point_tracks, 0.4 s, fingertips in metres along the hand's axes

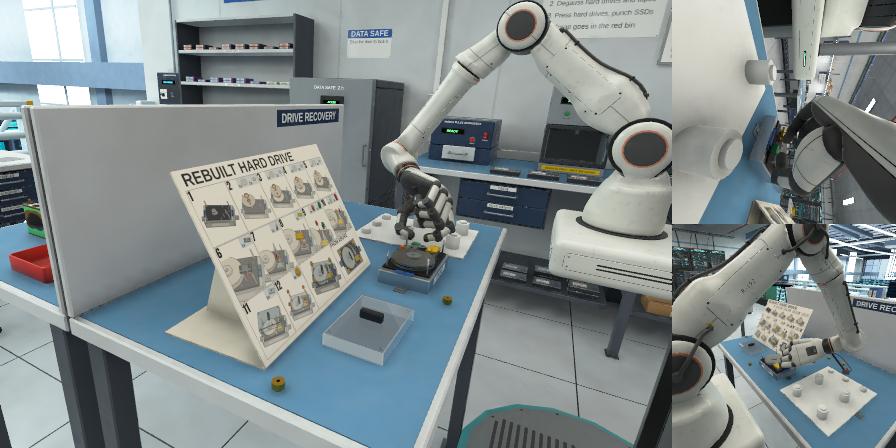R 190 36 944, -41 78 -48, 84 11 -54, 9, tips 24 45 155, 25 89 157, 8 62 105, -14 57 94, -30 55 84. Base. Camera 369, 4 -95 -31
0: (431.0, 200.2, 1.001)
1: (410.1, 237.6, 0.952)
2: (421.7, 239.3, 0.936)
3 thumb: (0.024, 0.045, 0.155)
4 index: (0.025, 0.089, 0.157)
5 middle: (0.008, 0.062, 0.105)
6 ring: (-0.014, 0.057, 0.094)
7 little: (-0.030, 0.055, 0.084)
base: (0.000, 0.000, 0.000)

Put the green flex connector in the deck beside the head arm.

0: (430.7, 204.5, 1.004)
1: (409.8, 242.0, 0.955)
2: (421.3, 243.7, 0.940)
4 index: (0.025, 0.088, 0.157)
5 middle: (0.009, 0.061, 0.105)
6 ring: (-0.014, 0.057, 0.093)
7 little: (-0.030, 0.055, 0.083)
